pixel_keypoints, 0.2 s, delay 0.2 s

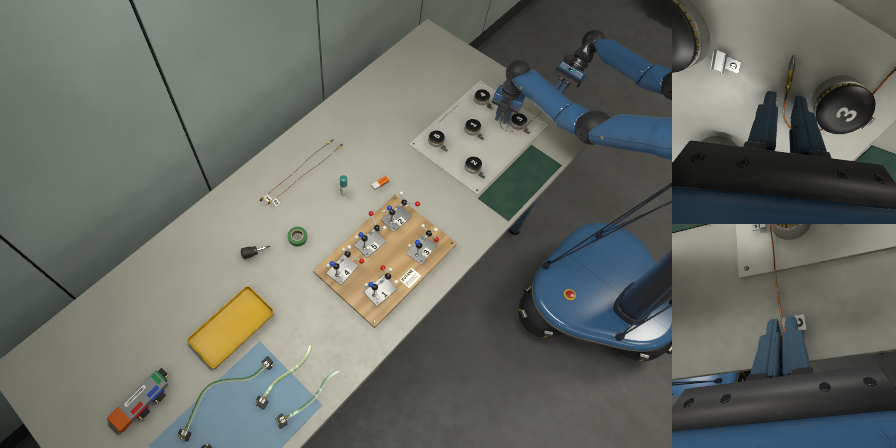R 774 -451 2024, -49 79 37, -71 -61 35, 7. L 586 -376 1994, 3 48 88, 85 44 -27, 19. Base. Camera 1608, -3 -48 -88

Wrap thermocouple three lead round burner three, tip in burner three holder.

R735266500716313501712309499 L672306502666343503661340501 B500500500
